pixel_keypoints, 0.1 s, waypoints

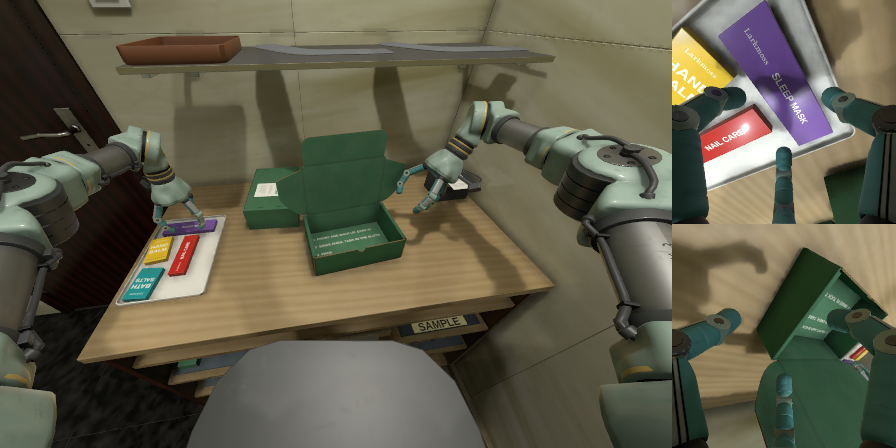R 220 -64 633, -49 73 48, -82 -20 -53, 86, tips 0 -51 146, 44 26 146, -44 25 146. L -450 -8 694, 0 73 69, -15 -68 72, 77, tips 0 46 147, 40 -23 147, -40 -23 146. Base. Head 0 43. Camera 518, 0 -73 -69

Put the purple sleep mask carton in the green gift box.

R608410500590471504564456497t500500499i500500500m500500500 L338458531362487530352522524t500501500i500500500m500500500 B500500500 E498500
